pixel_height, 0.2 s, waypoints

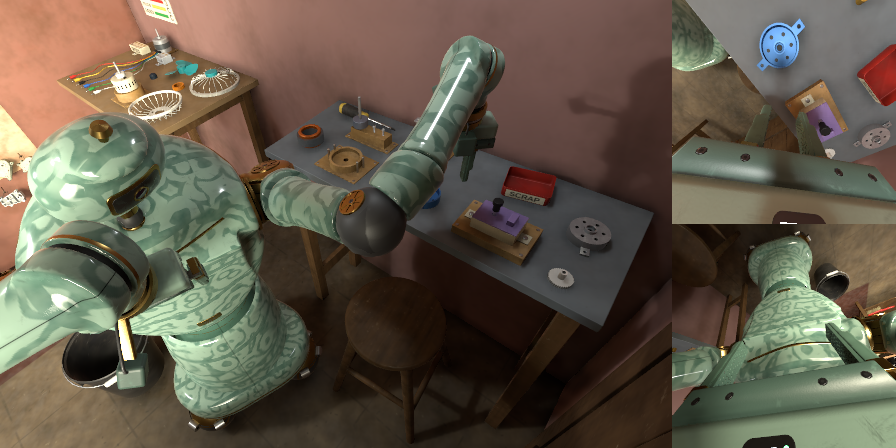R -280 408 266, -26 86 45, -87 0 -49, 110. L 178 476 553, -1 100 1, 100 1 1, 36. Base. Camera 610, -7 73 68, 100 10 0

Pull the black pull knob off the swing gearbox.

R158296202500500500500 L479174140499533499500 B500500500
